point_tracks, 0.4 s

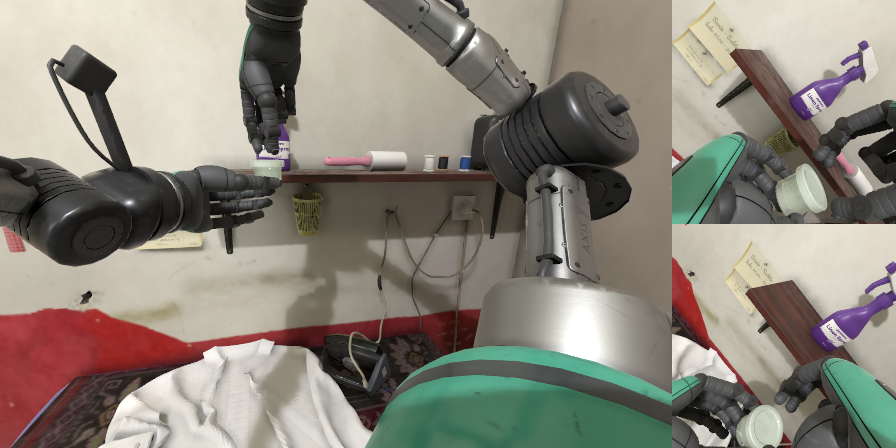R -96 -112 374, 7 94 32, -45 -26 85, 40, tips 15 19 125, 23 74 125, 6 74 125, -10 40 66, -22 39 59. L -100 -57 380, 78 -14 61, 62 6 -78, 19, tips 14 -27 125, 21 -74 127, 4 -48 125, -12 -53 122, -28 -55 109. Camera 39, 1 -97 -25
0: (251.4, 42.1, 0.336)
1: (271.7, 142.3, 0.349)
2: (261.5, 142.3, 0.400)
3: (0.015, 0.019, 0.125)
4: (0.023, 0.074, 0.125)
5: (0.006, 0.074, 0.125)
6: (-0.010, 0.040, 0.066)
7: (-0.022, 0.039, 0.059)
10: (164.9, 187.7, 0.307)
11: (269.8, 181.8, 0.365)
12: (258.4, 183.3, 0.396)
13: (0.014, -0.027, 0.125)
14: (0.021, -0.074, 0.127)
15: (0.004, -0.048, 0.125)
16: (-0.012, -0.053, 0.122)
17: (-0.028, -0.055, 0.109)

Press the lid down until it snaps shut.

0: (257.3, 44.1, 0.340)
1: (271.4, 142.8, 0.355)
2: (263.5, 143.3, 0.394)
3: (0.015, 0.026, 0.125)
4: (0.023, 0.067, 0.125)
5: (0.006, 0.066, 0.125)
7: (-0.021, 0.039, 0.059)
10: (165.1, 187.7, 0.307)
11: (267.5, 182.1, 0.371)
12: (260.5, 183.0, 0.390)
13: (0.017, -0.045, 0.120)
14: (0.020, -0.057, 0.123)
15: (0.004, -0.047, 0.123)
